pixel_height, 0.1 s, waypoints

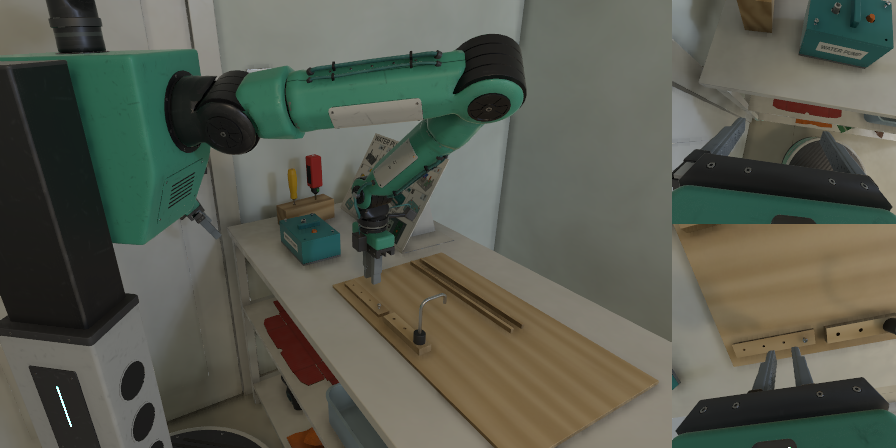R 69 527 909, -1 100 0, 45 0 -89, 23. L -379 513 1191, 46 85 24, 46 0 -89, 110. Base. Camera 610, -1 40 92, 100 3 0

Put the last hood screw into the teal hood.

R376282075499499500500 L210226096498500500500 B500500500
